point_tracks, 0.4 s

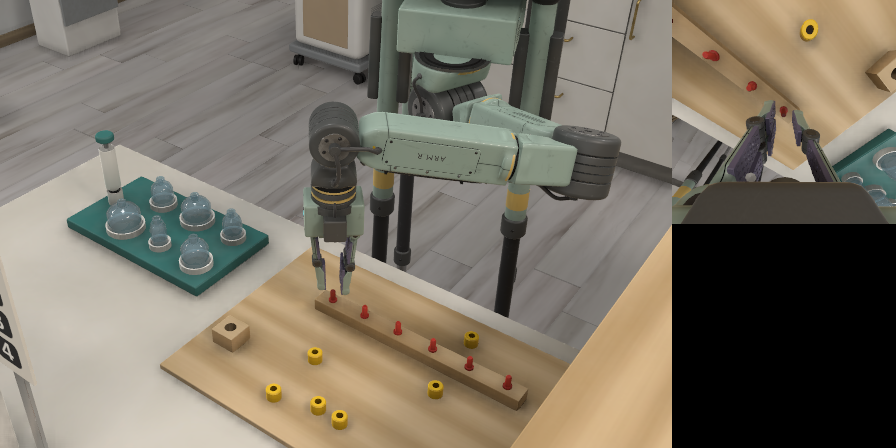R -5 80 1268, -1 81 58, -100 3 -5, 21. Camera 883, 0 -81 -58
0: (332.4, 210.6, 1.198)
1: (345.8, 275.5, 1.269)
2: (318.2, 276.4, 1.267)

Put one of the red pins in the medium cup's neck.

0: (332.5, 213.1, 1.199)
1: (346.3, 277.9, 1.270)
2: (318.4, 278.9, 1.268)
